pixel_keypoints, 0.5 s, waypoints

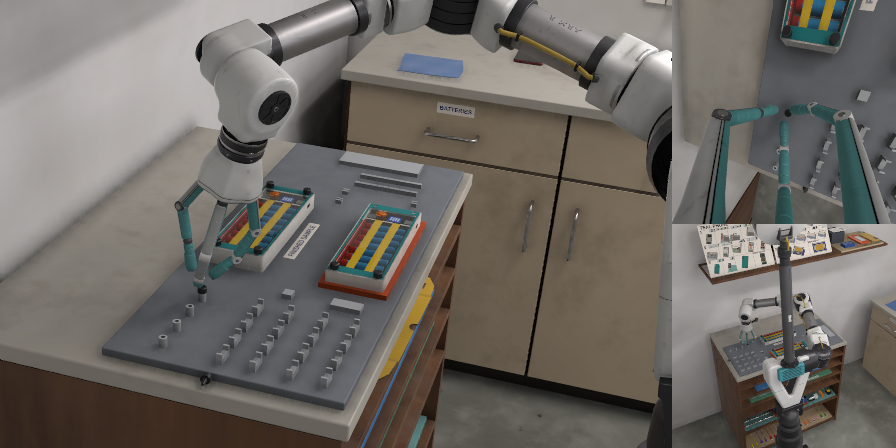R -182 64 1461, -30 77 56, 76 55 -34, 21, tips 0 -17 200, 15 9 199, -15 9 199. Base. Camera 757, 7 -90 -43

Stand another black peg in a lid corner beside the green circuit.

R367454511353567503379582497t500500500i500500500m500500500 B500500500
